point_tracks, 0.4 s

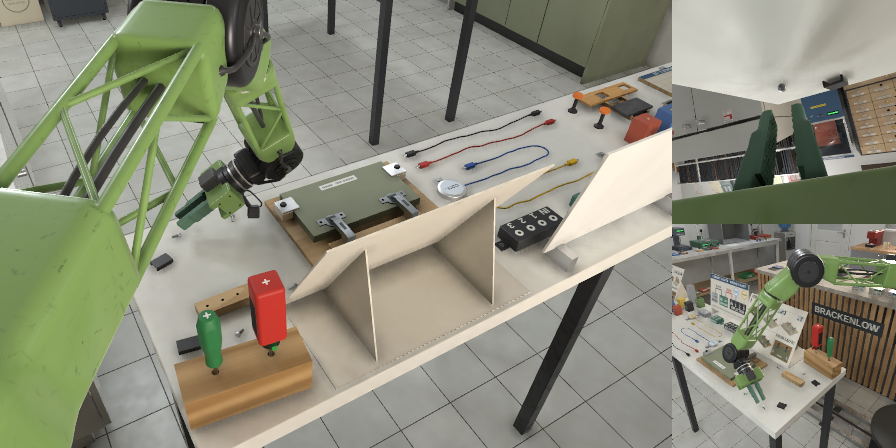R -312 -2 1114, -80 59 15, 33 63 -70, 18. Base. Camera 776, 3 -75 -66
0: (223.9, 185.8, 1.096)
1: (175.8, 216.0, 1.127)
2: (178.4, 228.0, 1.101)
base: (0.000, 0.000, 0.000)

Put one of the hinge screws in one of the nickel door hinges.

0: (222.8, 188.8, 1.097)
1: (174.5, 218.1, 1.128)
2: (176.8, 230.4, 1.101)
